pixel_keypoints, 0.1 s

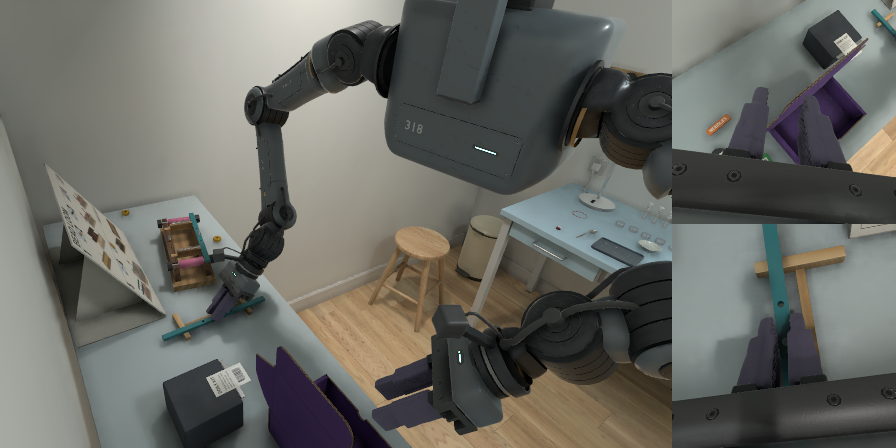R -292 215 1005, -60 80 2, -61 -47 64, 13. L 61 206 479, -76 48 43, 17 -50 85, 30. Base. Camera 765, 10 -85 -52

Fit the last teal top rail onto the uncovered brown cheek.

R409566494382630498378621490 L646713500 B500500500
